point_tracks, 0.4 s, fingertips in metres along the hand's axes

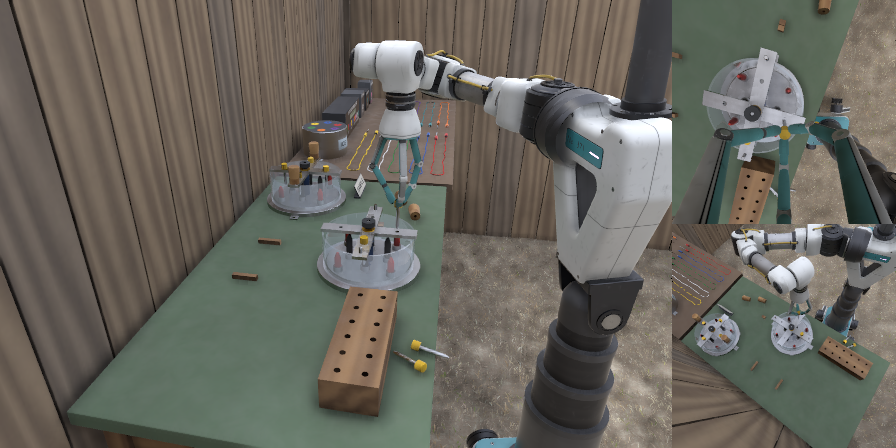R 136 -53 1085, 3 89 45, 89 18 -41, 12, tips 0 -11 199, 12 7 199, -11 6 199. Base. Camera 625, -2 -89 -45
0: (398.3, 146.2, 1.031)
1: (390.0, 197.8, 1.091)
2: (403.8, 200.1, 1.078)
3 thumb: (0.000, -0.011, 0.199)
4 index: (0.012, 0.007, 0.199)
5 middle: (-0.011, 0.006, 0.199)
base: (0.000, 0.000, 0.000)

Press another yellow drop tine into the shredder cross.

0: (398.1, 151.9, 1.037)
1: (392.4, 203.4, 1.095)
2: (401.0, 204.8, 1.086)
3 thumb: (0.000, -0.001, 0.195)
4 index: (-0.004, -0.002, 0.193)
5 middle: (0.005, -0.002, 0.192)
